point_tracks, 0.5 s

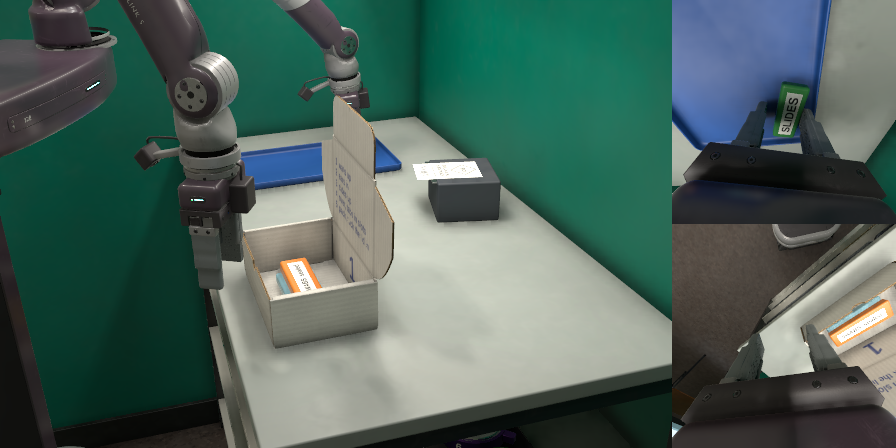R -140 50 940, 3 90 43, 22 -42 88, 60. L 38 -181 1685, 14 86 50, -3 -50 87, 47. Base. Camera 585, -4 -90 -43
0: (211.2, 172.5, 0.888)
1: (208.6, 279.7, 0.905)
2: (231.7, 248.8, 0.975)
10: (344.9, 89.0, 1.626)
11: (351.7, 134.4, 1.715)
12: (353.3, 146.8, 1.656)
base: (0.000, 0.000, 0.000)

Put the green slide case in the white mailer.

0: (211.1, 172.5, 0.888)
1: (208.6, 279.6, 0.905)
2: (231.7, 248.6, 0.975)
10: (345.0, 90.5, 1.627)
11: (351.8, 136.3, 1.714)
12: (353.3, 147.7, 1.659)
